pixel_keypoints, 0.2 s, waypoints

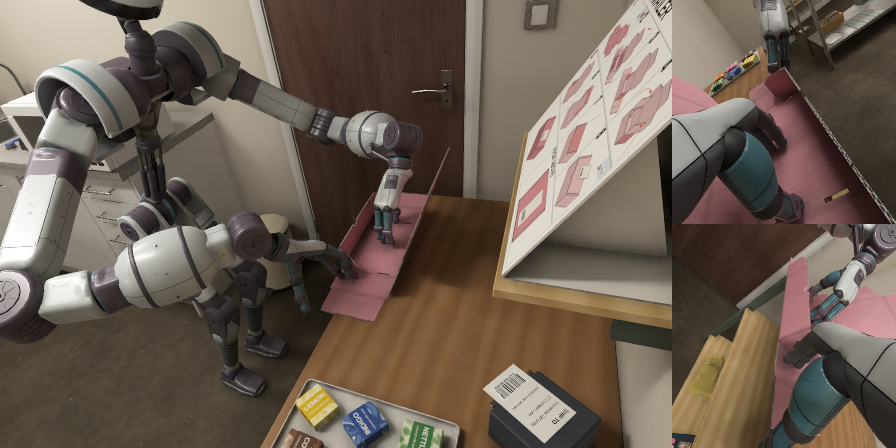R -27 157 1021, 42 86 29, 66 -51 56, 116, tips 22 -12 152, 30 123 156, 6 127 155. L 155 12 1181, 17 80 57, 37 -59 72, 75, tips 21 -10 153, 30 -105 154, 6 -105 154. Base. Camera 1576, -16 -80 -58

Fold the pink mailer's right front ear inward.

R485529489484618497518564507t500497500i500507498m499505499 L550456506559494508549526504t501499500i501500500m500500500 B500500500
